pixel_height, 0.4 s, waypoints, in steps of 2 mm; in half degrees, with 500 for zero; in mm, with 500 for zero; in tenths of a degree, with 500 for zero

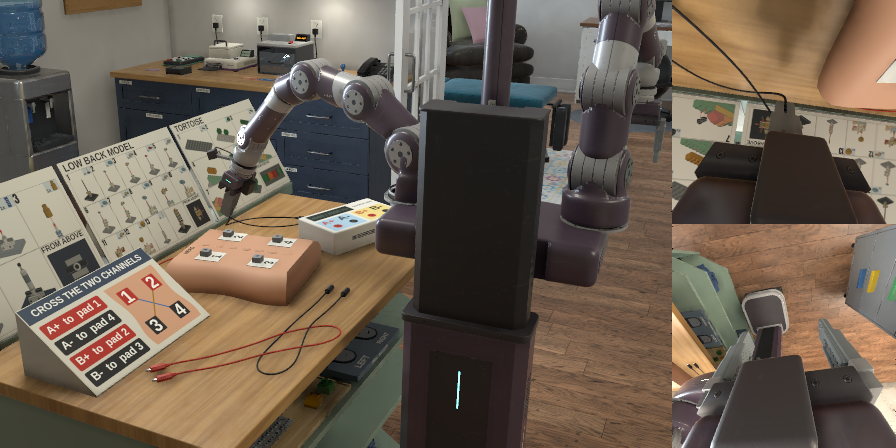R 667 476 1733, 0 100 0, 92 0 -40, 94. L -290 707 2001, -35 92 16, -46 -2 -89, 3. Base. Camera 1600, 0 35 94, 100 0 0

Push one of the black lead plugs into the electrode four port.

R630153562500500500500 L207196472500486500497 B500500500
